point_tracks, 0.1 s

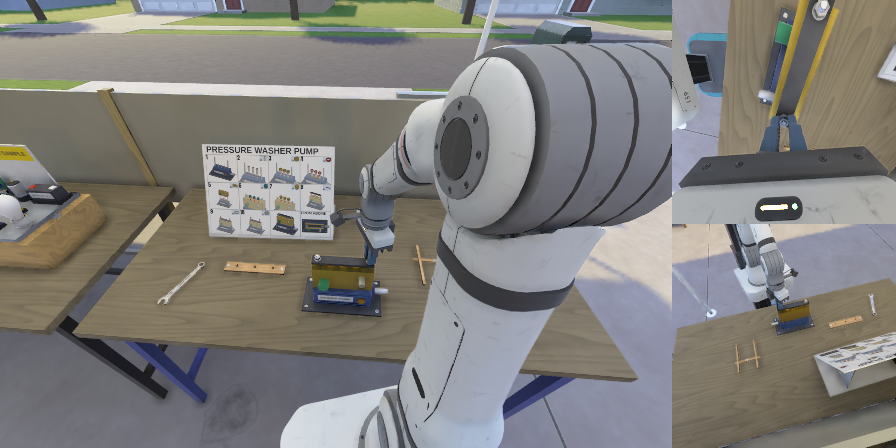R 86 83 676, 0 74 68, -29 -65 70, 12. Base. Camera 703, 0 -74 -67
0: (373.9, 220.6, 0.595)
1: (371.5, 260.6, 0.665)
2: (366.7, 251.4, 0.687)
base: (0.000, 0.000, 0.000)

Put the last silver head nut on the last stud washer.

0: (373.9, 220.5, 0.595)
1: (368.6, 259.2, 0.668)
2: (369.7, 253.2, 0.683)
